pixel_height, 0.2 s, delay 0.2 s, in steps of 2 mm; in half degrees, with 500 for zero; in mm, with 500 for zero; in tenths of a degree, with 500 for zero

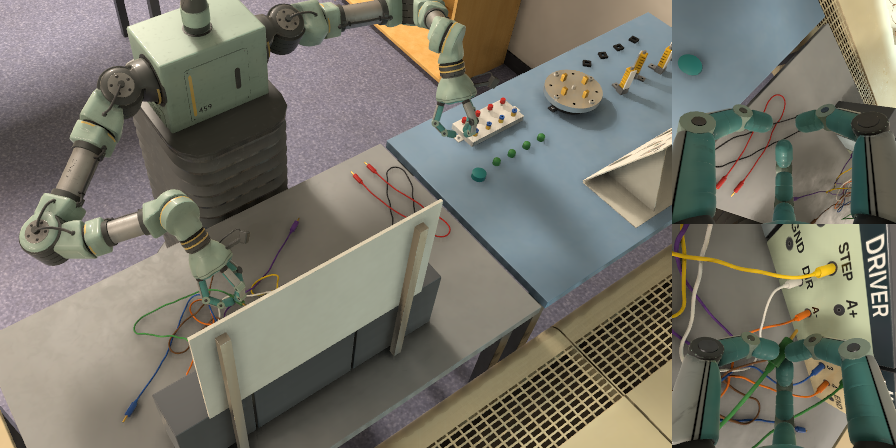R -166 1332 811, 52 74 -43, -27 -34 -90, 9, tips 0 -14 132, 9 5 131, -11 7 133. L 351 1229 1226, 24 83 -50, 37 -56 -74, 26, tips 0 21 133, 18 -10 133, -18 -11 133. Base. Camera 2317, 3 79 61, 100 -3 0

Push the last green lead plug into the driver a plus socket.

R251320490498535498491t500507495i500499500m508490491 L462134544500500500501t500500499i500500500m500500500 B500500500
